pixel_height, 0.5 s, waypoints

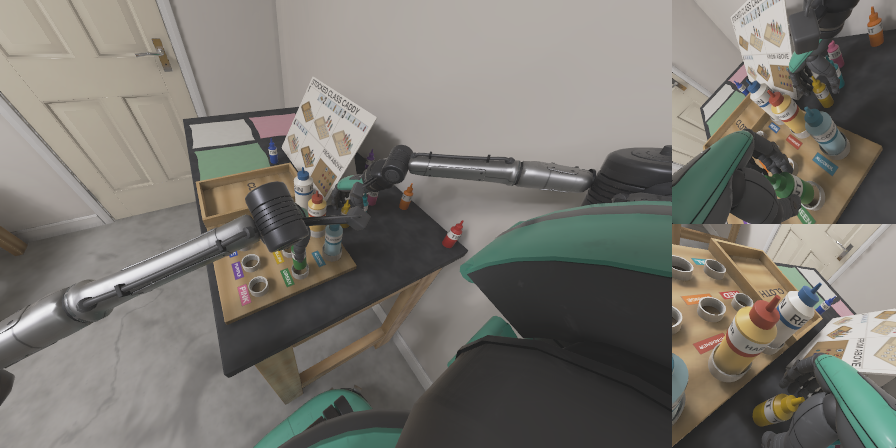R 58 429 473, 1 100 1, -72 0 69, 55, tips 15 12 125, 21 81 126, 4 82 126, -12 81 122, -28 84 109. L -51 376 292, 1 100 1, 12 1 -99, 24, tips 15 -26 125, 21 -64 126, 4 -65 125, -12 -59 122, -28 -61 109. Base. Head -35 40. Camera 485, 5 71 70, 100 -7 0

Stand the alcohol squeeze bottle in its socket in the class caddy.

R345210055t500500500i500500500m500500500r500500500l500500500 L299250099501500501485t501495499i499503499m500502499r500500500l500500500 B500500500
